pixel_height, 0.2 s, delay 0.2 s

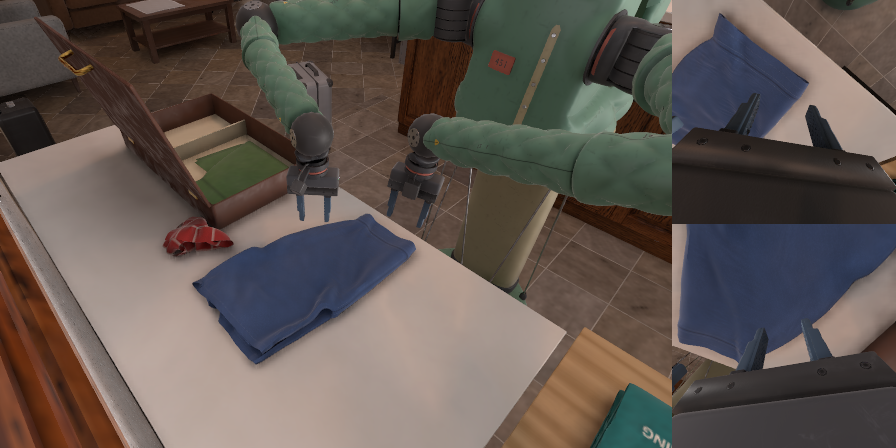R -42 626 724, 1 100 -5, -100 1 8, 47. L 173 627 724, -12 99 -6, 90 8 -43, 64. Base. Camera 736, 1 67 74, 100 -1 0

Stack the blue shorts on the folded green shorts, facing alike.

R327211102498477501506 L405219102506467501502 B500500500
